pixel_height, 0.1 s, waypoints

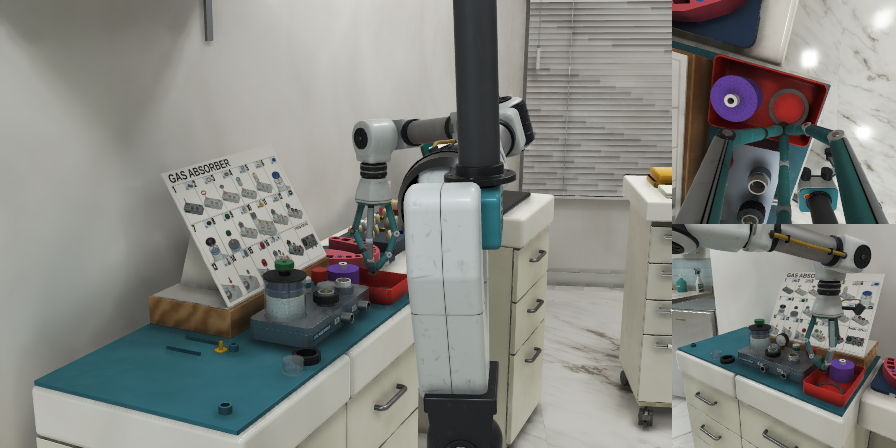R 80 576 1923, 0 100 -1, 74 -1 -67, 3, tips 0 -9 199, 7 4 199, -6 4 199. Base. Camera 665, 0 24 97, 100 1 0

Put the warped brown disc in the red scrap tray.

R379267078501509500497t500510497i487491494m512493495 B500500500
